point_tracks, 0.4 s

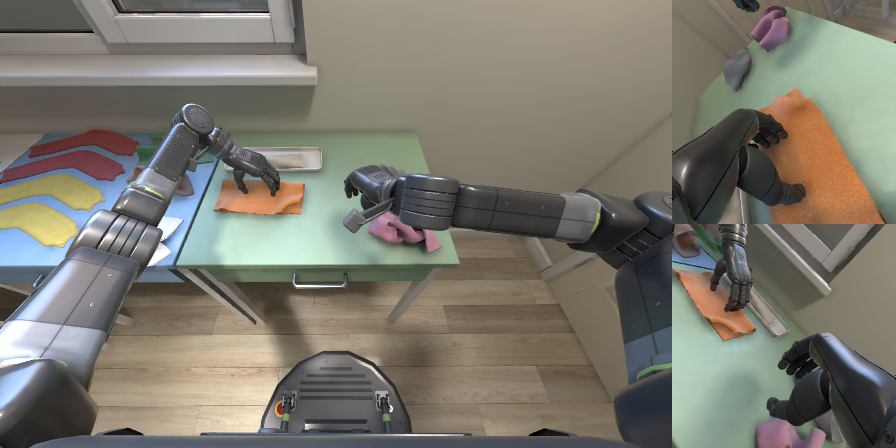R 48 -46 533, -12 36 92, -40 -87 29, 41, tips 15 19 124, 21 75 125, 4 75 125, -12 75 122, -28 77 109. L -223 -97 686, -1 57 82, -100 -4 1, 66, tips 15 -6 125, 21 -87 126, 4 -87 126, -12 -88 121, -27 -87 110. Base. Head 0 48. Camera 1290, 0 -58 -82
0: (369.7, 172.7, 0.422)
1: (362.1, 214.0, 0.525)
2: (350.5, 191.4, 0.542)
3: (0.015, 0.019, 0.124)
4: (0.021, 0.075, 0.125)
5: (0.004, 0.075, 0.125)
6: (-0.012, 0.075, 0.122)
7: (-0.028, 0.077, 0.109)
10: (245.8, 156.6, 0.587)
11: (243.3, 189.2, 0.686)
12: (272.9, 190.3, 0.685)
13: (0.015, -0.006, 0.125)
14: (0.021, -0.087, 0.126)
15: (0.004, -0.087, 0.126)
16: (-0.012, -0.088, 0.121)
17: (-0.027, -0.087, 0.110)
base: (0.000, 0.000, 0.000)
head: (0.001, 0.837)

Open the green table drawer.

0: (369.7, 172.7, 0.423)
1: (362.0, 214.0, 0.525)
2: (350.5, 191.4, 0.542)
7: (-0.028, 0.078, 0.109)
10: (246.5, 158.6, 0.592)
11: (244.1, 190.7, 0.691)
12: (273.2, 191.7, 0.690)
13: (0.015, -0.007, 0.125)
14: (0.021, -0.086, 0.126)
15: (0.004, -0.086, 0.126)
16: (-0.012, -0.087, 0.121)
17: (-0.028, -0.090, 0.109)
head: (0.003, 0.837)
